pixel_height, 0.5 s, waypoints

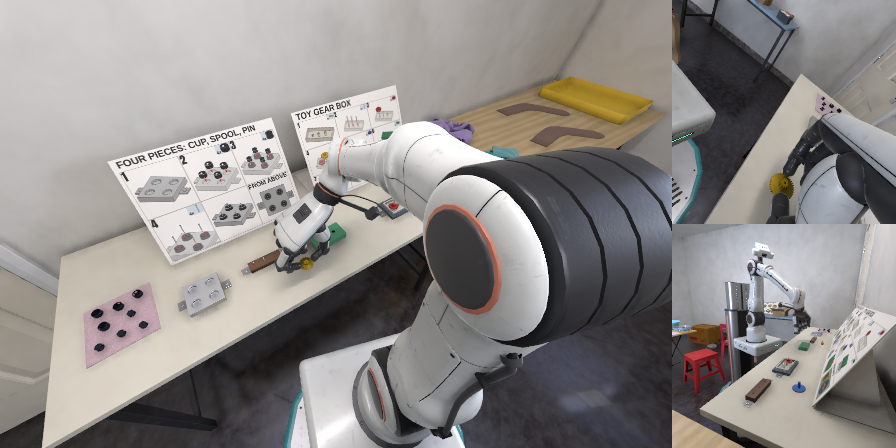R -79 564 357, -1 100 -1, -84 -2 -54, 14, tips 24 42 154, 25 91 156, 9 62 95, -14 59 84, -31 58 76. Base. Head -15 49. Camera 621, 0 75 66, 100 0 0

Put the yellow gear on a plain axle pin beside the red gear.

R357224061500549499496t500502499i500497499m500500500r500499500l501500501 B500500500
